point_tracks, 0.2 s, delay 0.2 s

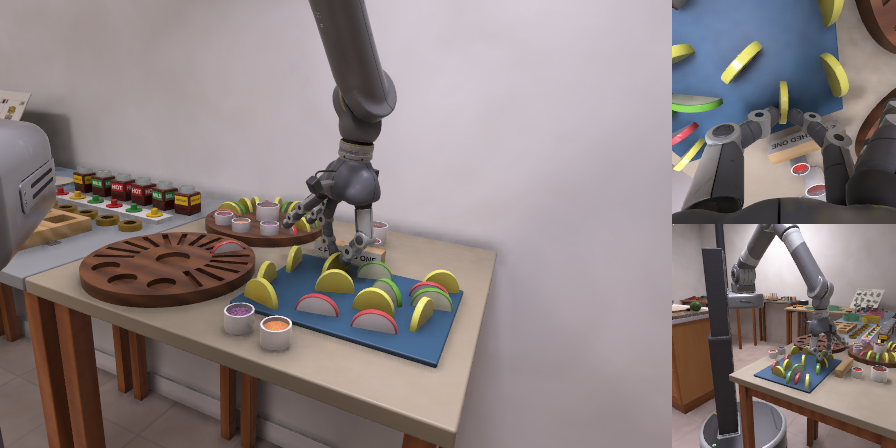R 8 48 790, -14 92 36, -68 -35 64, 9, tips 0 -18 176, 30 125 157, 0 15 178, -30 125 157. Base. Camera 333, 7 -95 -29
0: (348.9, 187.8, 0.746)
1: (344.5, 252.0, 0.780)
2: (333.8, 245.8, 0.799)
3: (0.000, -0.018, 0.176)
4: (0.030, 0.125, 0.157)
5: (0.000, 0.015, 0.178)
6: (-0.030, 0.125, 0.157)
base: (0.000, 0.000, 0.000)

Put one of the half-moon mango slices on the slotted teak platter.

0: (348.8, 186.4, 0.745)
1: (342.7, 249.7, 0.782)
2: (335.4, 245.5, 0.795)
3: (0.000, -0.015, 0.176)
4: (0.030, 0.121, 0.160)
5: (0.000, 0.010, 0.177)
6: (-0.030, 0.121, 0.160)
